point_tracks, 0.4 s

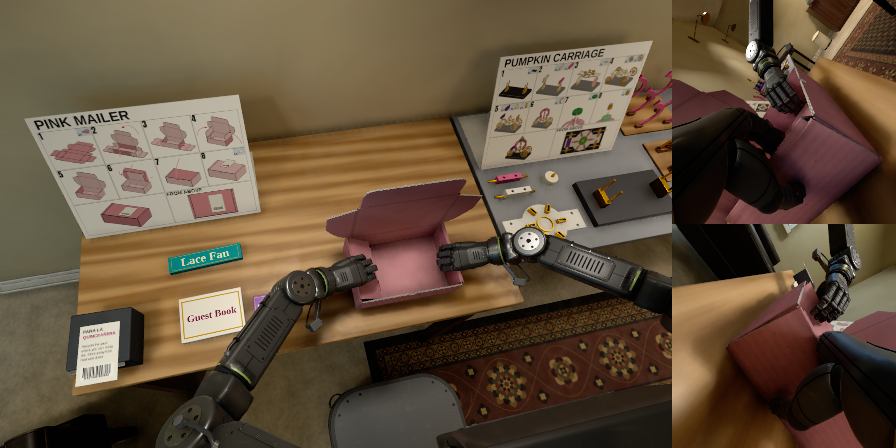R 270 101 979, -37 18 91, -91 11 -39, 5, tips 10 30 103, 18 47 103, 4 47 104, -11 47 102, -24 50 92. L 52 122 910, 23 6 97, -93 32 20, 33, tips 12 -19 104, 17 -64 105, 4 -64 104, -11 -62 102, -23 -63 92. Base. Camera 925, 6 -43 -90
0: (478.5, 259.0, 0.869)
1: (448.6, 263.1, 0.983)
2: (440.5, 264.6, 0.974)
3: (0.010, 0.030, 0.103)
4: (0.018, 0.047, 0.103)
5: (0.004, 0.047, 0.104)
6: (-0.011, 0.047, 0.102)
7: (-0.024, 0.050, 0.092)
10: (347.3, 280.3, 0.794)
11: (347.0, 279.5, 0.915)
12: (368.6, 272.8, 0.905)
13: (0.012, -0.019, 0.104)
14: (0.017, -0.064, 0.105)
15: (0.004, -0.064, 0.104)
16: (-0.011, -0.062, 0.102)
17: (-0.023, -0.063, 0.092)
base: (0.000, 0.000, 0.000)

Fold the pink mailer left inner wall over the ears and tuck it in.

0: (476.8, 260.9, 0.880)
1: (446.1, 264.8, 0.993)
2: (439.7, 266.0, 0.985)
3: (0.016, 0.051, 0.094)
4: (0.017, 0.040, 0.100)
5: (0.004, 0.043, 0.102)
6: (-0.011, 0.045, 0.101)
7: (-0.023, 0.049, 0.091)
10: (348.1, 280.0, 0.808)
11: (349.4, 280.0, 0.928)
12: (362.9, 276.1, 0.923)
13: (0.014, -0.026, 0.103)
14: (0.017, -0.060, 0.105)
15: (0.004, -0.060, 0.105)
16: (-0.011, -0.060, 0.102)
17: (-0.023, -0.061, 0.092)
